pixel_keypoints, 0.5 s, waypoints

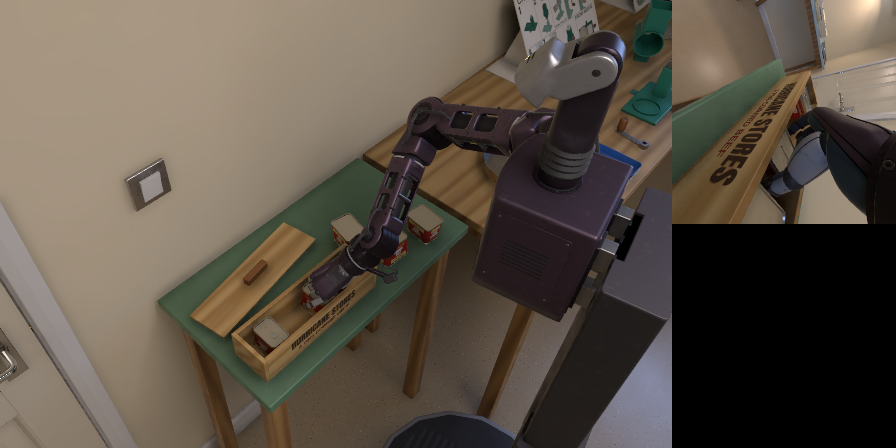R -36 155 1354, -36 34 87, -68 53 -50, 44, tips 12 1 105, 12 77 105, 5 37 56, -8 34 49, -18 34 45. Base. Camera 2039, 0 -68 -74

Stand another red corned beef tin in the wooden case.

R521533491500554486488582483t500500500i500500500m500500506r500500505l501499503 B500500500
